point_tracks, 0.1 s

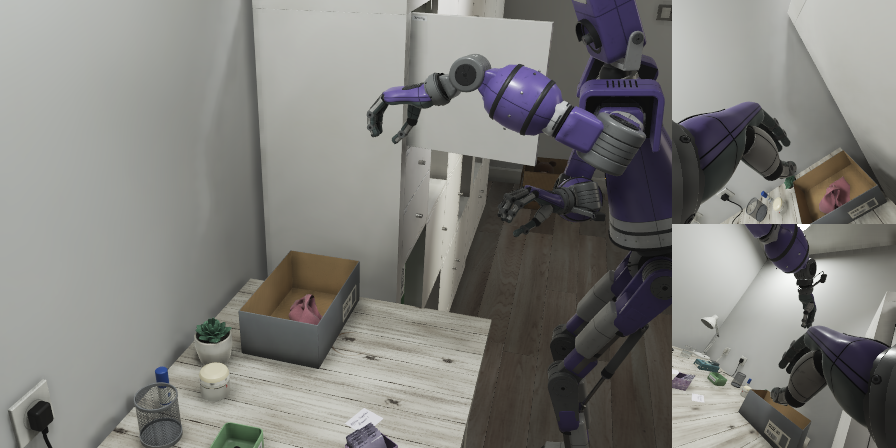R 405 1 1564, -73 67 -11, -55 -68 -49, 32, tips 15 23 124, 21 70 125, 4 70 125, -13 71 121. L 109 -191 1440, -32 78 53, 87 47 -16, 25, tips 15 -27 124, 21 -67 126, 4 -67 126, -12 -67 121. Camera 947, -1 -90 -43
0: (549.6, 188.4, 1.577)
1: (517.5, 231.1, 1.577)
2: (507.9, 215.6, 1.552)
3: (0.015, 0.023, 0.124)
4: (0.021, 0.070, 0.125)
5: (0.004, 0.070, 0.125)
6: (-0.013, 0.071, 0.121)
10: (408.5, 81.1, 1.377)
11: (396.2, 136.9, 1.437)
12: (377.3, 127.2, 1.444)
13: (0.015, -0.027, 0.124)
14: (0.021, -0.067, 0.126)
15: (0.004, -0.067, 0.126)
16: (-0.012, -0.067, 0.121)

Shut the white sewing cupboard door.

0: (549.6, 188.3, 1.577)
1: (517.4, 231.0, 1.577)
2: (507.8, 215.4, 1.551)
4: (0.021, 0.071, 0.125)
6: (-0.013, 0.070, 0.121)
10: (421.9, 75.9, 1.382)
11: (406.5, 128.7, 1.451)
12: (392.4, 119.3, 1.461)
13: (0.016, -0.034, 0.123)
14: (0.021, -0.062, 0.125)
15: (0.004, -0.062, 0.125)
16: (-0.012, -0.062, 0.121)
